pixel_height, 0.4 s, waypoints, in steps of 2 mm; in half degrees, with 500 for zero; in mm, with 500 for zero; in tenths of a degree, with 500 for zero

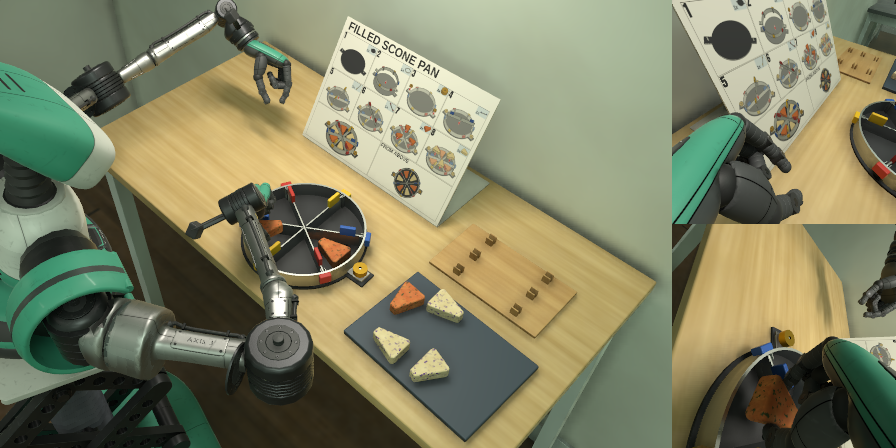R -135 1071 950, 32 94 11, -33 0 94, 21, tips 14 20 124, 15 70 125, 7 44 69, -10 41 61, -21 40 56. L -126 1020 1298, 4 74 -68, -100 -2 -8, 9, tips 15 -30 124, 16 -64 125, 6 -43 74, -10 -40 66, -21 -39 60. Base. Camera 2002, 1 75 67, 100 -1 0

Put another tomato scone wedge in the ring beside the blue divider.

R262232456500500500485t500503499i500496499m500500501r500500500l500500500 L274097491500500500501t500501500i500500500m500500500r500500500l500500500 B500500500
